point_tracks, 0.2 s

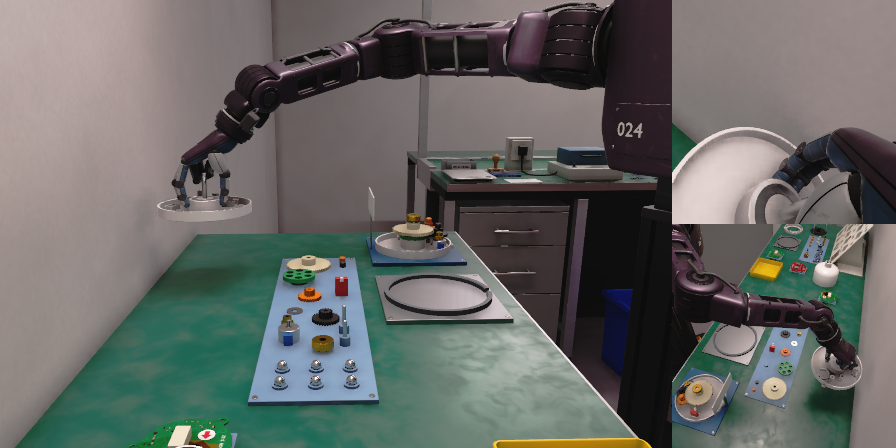R -218 -40 915, 1 97 24, -100 1 -2, 44, tips 13 10 104, 21 66 105, 6 67 105, -8 34 48, -18 34 43. Base. Camera 332, -1 -97 -24
0: (198.3, 124.8, 0.887)
1: (222.5, 198.2, 0.916)
2: (183.6, 198.7, 0.915)
3: (0.013, 0.010, 0.104)
4: (0.021, 0.066, 0.105)
5: (0.006, 0.067, 0.105)
6: (-0.008, 0.034, 0.048)
7: (-0.018, 0.034, 0.043)
base: (0.000, 0.000, 0.000)

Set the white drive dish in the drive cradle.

0: (198.4, 124.0, 0.885)
1: (218.2, 197.6, 0.915)
2: (188.1, 197.9, 0.914)
3: (0.017, 0.041, 0.097)
4: (0.019, 0.050, 0.102)
5: (0.005, 0.050, 0.100)
6: (-0.008, 0.035, 0.047)
7: (-0.018, 0.035, 0.042)
base: (0.000, 0.022, -0.041)
